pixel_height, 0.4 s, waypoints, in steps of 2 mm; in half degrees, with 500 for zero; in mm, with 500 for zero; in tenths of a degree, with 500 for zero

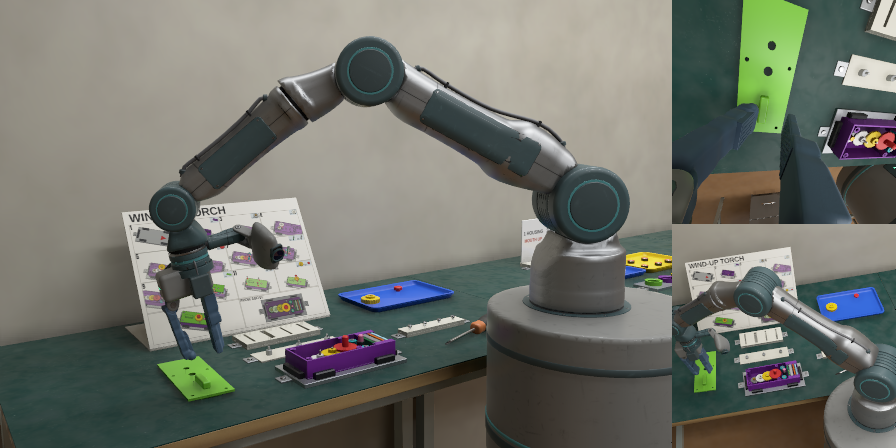R -217 371 1106, 19 98 8, 89 -20 40, 33. Base. Camera 1245, 0 15 99, 100 2 0

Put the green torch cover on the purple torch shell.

R200352431501488501500 B500499500
